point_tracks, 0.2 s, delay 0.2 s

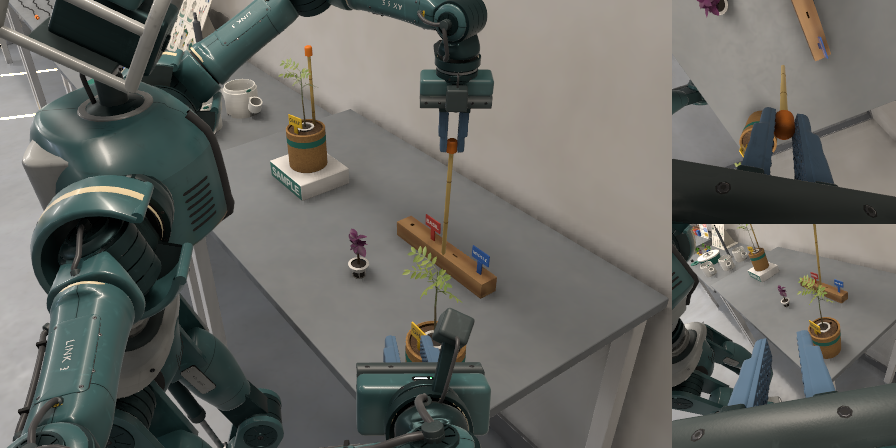R 73 126 672, 0 -26 97, 100 0 0, 24. L 192 -133 1102, 4 82 57, 99 2 -10, 17. Base. Camera 1675, -5 -82 -57
0: (423.3, 411.8, 0.556)
1: (385.8, 348.5, 0.672)
2: (429.9, 348.3, 0.672)
10: (455.7, 73.7, 1.034)
11: (462.4, 142.6, 1.101)
12: (439.8, 142.4, 1.104)
base: (0.000, 0.000, 0.000)

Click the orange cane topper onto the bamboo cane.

0: (423.3, 412.3, 0.556)
1: (385.8, 348.8, 0.672)
2: (429.9, 348.6, 0.672)
10: (478.5, 104.4, 0.938)
11: (478.4, 176.0, 1.010)
12: (466.7, 179.0, 1.004)
